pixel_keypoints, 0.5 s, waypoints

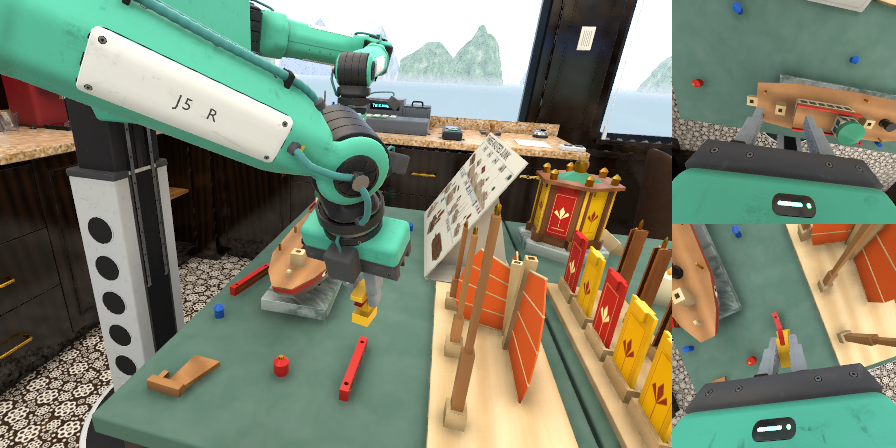R 37 88 490, 15 73 67, 89 20 -42, 15. L 34 -141 913, -3 93 36, -23 35 -91, 59. Base. Camera 1200, 4 -93 -36

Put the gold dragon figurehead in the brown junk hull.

R443412678448508647461511670 L516332500 B500500500
